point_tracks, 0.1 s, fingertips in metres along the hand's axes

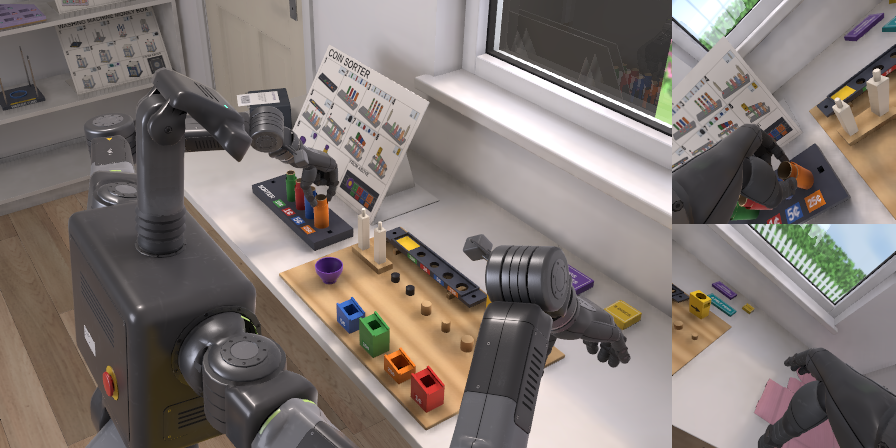R 290 180 1004, 3 84 55, 85 -31 43, 96, tips 15 -12 123, 21 106 124, 4 106 125, -13 107 122, -28 104 102. L -31 -56 1711, 5 82 57, -85 34 -41, 11, tips 15 -28 124, 15 -63 126, 7 -45 62, -10 -42 56, -22 -41 51. Base. Camera 985, -3 -83 -55
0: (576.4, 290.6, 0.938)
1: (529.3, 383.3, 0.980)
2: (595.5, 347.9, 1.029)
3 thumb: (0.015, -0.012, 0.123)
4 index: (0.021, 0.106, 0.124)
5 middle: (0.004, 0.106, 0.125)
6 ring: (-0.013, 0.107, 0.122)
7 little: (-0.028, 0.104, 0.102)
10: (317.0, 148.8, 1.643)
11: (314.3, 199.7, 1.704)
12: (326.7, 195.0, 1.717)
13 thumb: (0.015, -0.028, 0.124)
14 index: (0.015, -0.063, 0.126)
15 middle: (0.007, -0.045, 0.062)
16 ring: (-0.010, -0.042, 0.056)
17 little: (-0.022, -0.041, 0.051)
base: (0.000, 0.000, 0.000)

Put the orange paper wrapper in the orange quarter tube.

0: (576.5, 290.7, 0.939)
1: (529.3, 383.3, 0.980)
2: (595.6, 347.9, 1.029)
10: (316.9, 149.0, 1.642)
11: (316.4, 199.1, 1.706)
12: (324.3, 196.1, 1.715)
13 thumb: (0.016, -0.034, 0.123)
14 index: (0.016, -0.057, 0.124)
16 ring: (-0.010, -0.043, 0.055)
17 little: (-0.021, -0.040, 0.052)
